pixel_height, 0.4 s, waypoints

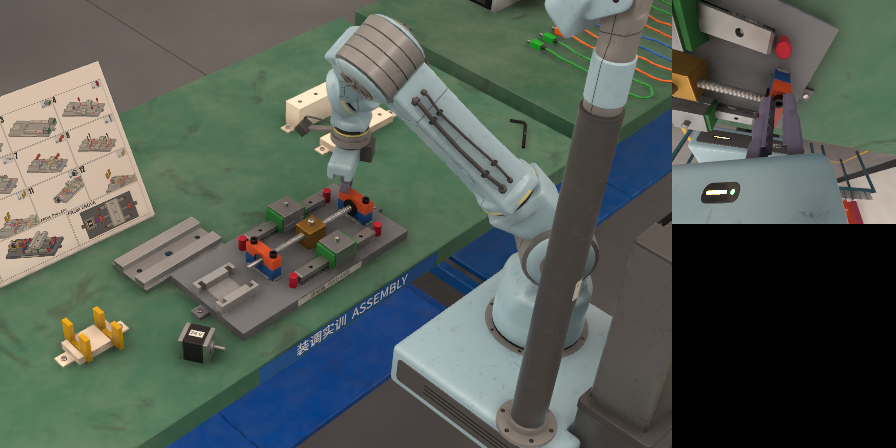R 71 1140 1519, -1 100 0, 24 0 97, 11. Base. Camera 1217, 3 63 77, 100 -4 0

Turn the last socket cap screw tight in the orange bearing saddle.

R347179078500500500515 B500500500
